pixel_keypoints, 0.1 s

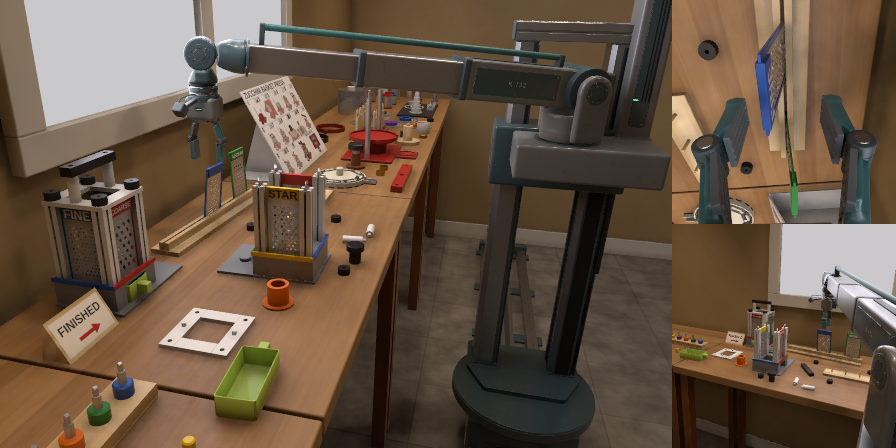R -300 -163 1297, -2 93 37, -95 -13 29, 55. Base. Camera 508, 2 -93 -37

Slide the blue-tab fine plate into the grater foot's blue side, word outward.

R368323502
